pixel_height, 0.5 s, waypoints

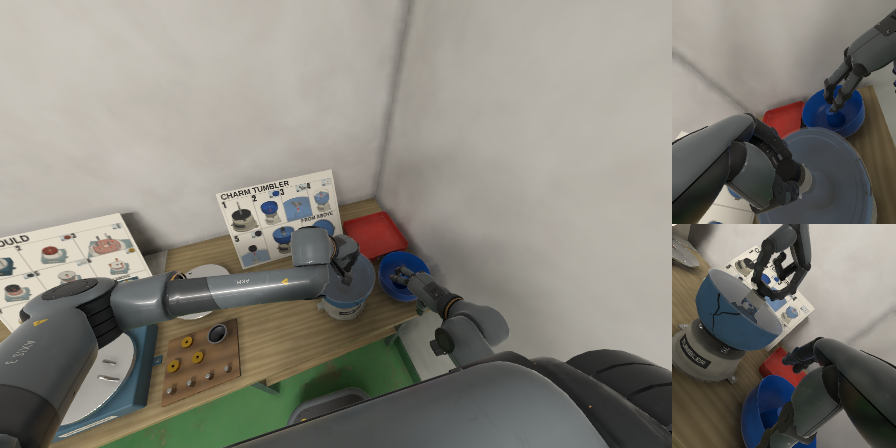R 207 617 279, -7 94 33, -50 -32 81, 96, tips 17 -13 122, 29 106 123, 6 107 125, -13 40 67. L 25 551 328, 0 100 -1, -59 -1 -81, 26, tips 16 -27 123, 26 -70 125, 6 -69 124, -13 -41 58. Base. Head -14 49. Camera 771, 0 75 66, 100 0 0

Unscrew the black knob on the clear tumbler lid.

R407292153t500500500i500500500r500499500 L345265219500388502485t502488497i499505499m500504499r500500500 B500500500
